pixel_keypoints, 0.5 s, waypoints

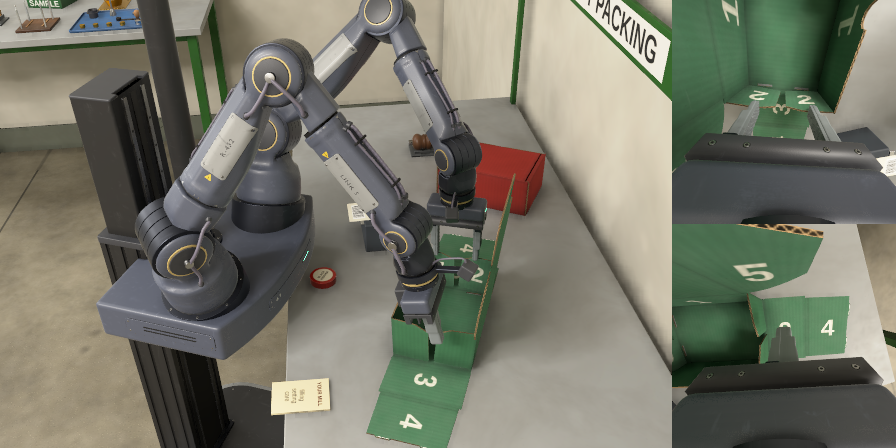R 174 193 1241, 28 83 48, -32 55 -77, 0. L 245 54 1465, 8 83 56, -94 -12 31, 70. Base. Camera 986, -6 -83 -56

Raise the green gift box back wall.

R574698434578770446574784445 L618470504594539505640549504 B500500500
